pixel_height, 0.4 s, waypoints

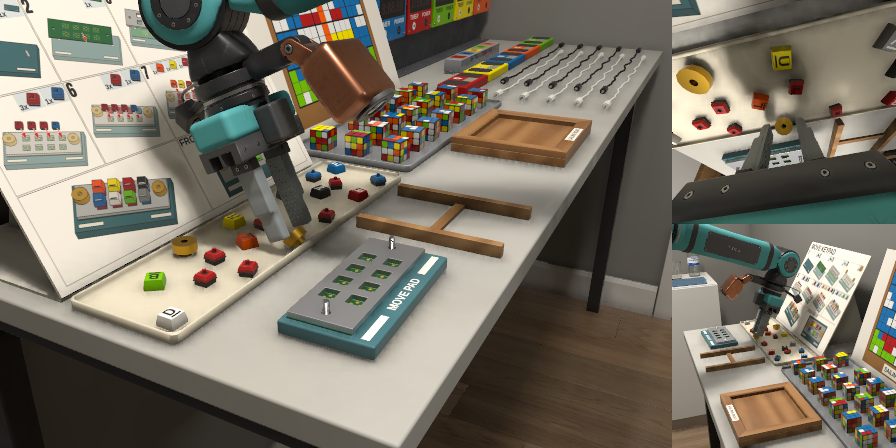R -50 262 609, 36 91 -19, 46 0 89, 33. Camera 293, 0 40 92, 100 1 0

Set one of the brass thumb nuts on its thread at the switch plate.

R291228023
